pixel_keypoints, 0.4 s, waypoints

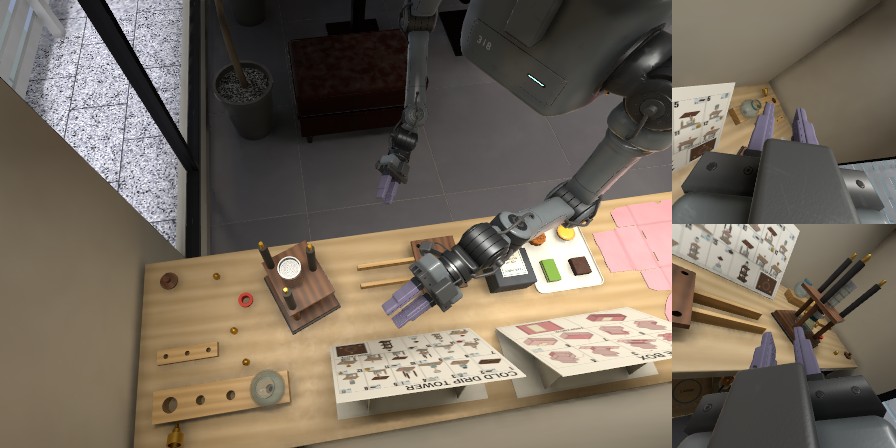R 147 -80 1152, -34 90 -27, -66 -44 -62, 26. L 110 168 714, -79 61 2, -58 -74 -36, 26. Base. Camera 1164, 0 -43 -90

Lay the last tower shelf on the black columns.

R570426557570479549568470541 L608574500 B500500500
